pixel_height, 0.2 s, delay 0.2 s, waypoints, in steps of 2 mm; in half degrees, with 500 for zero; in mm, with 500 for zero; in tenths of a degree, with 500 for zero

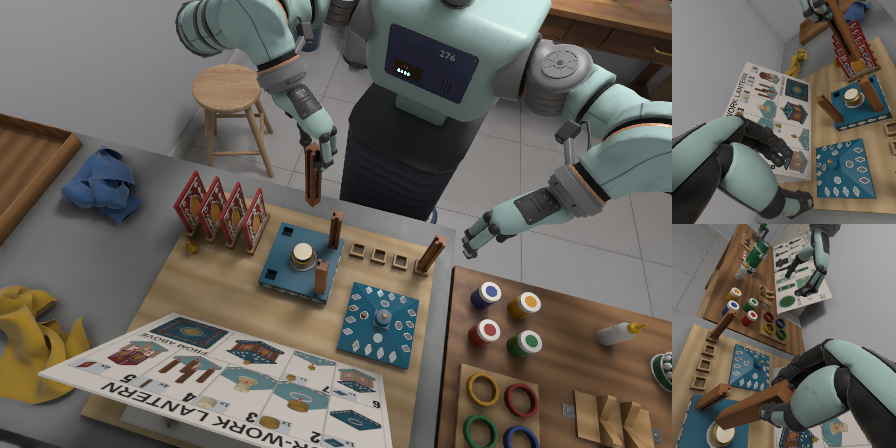R -2 433 369, 0 100 -1, 68 -1 -74, 17, tips 14 25 105, 18 54 106, 3 55 105. L 243 439 232, 0 100 0, 94 0 34, 39, tips 12 -14 105, 18 -65 106, 3 -65 106. Base. Camera 1543, 6 87 50, 100 -7 0

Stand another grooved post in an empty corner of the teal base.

R284175520502459501485t501504499i500498500m500499500 L485241552500502500499t500500500 B500500500
